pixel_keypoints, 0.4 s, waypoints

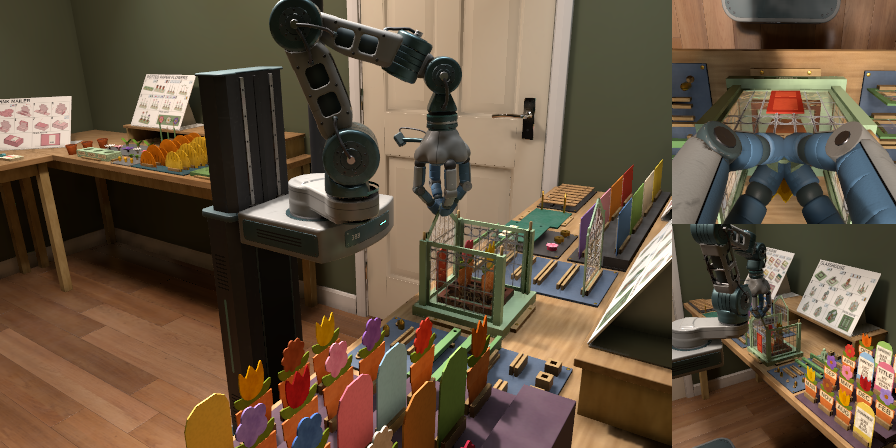R 217 -35 1155, 6 95 30, 99 -10 13, 3, tips 0 -11 156, 11 0 156, 0 11 156, -11 0 157. Base. Camera 552, -4 -95 -32

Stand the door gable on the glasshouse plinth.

R604386500596474499613472501t500491500i509500500m500509501r490500501 B500500500
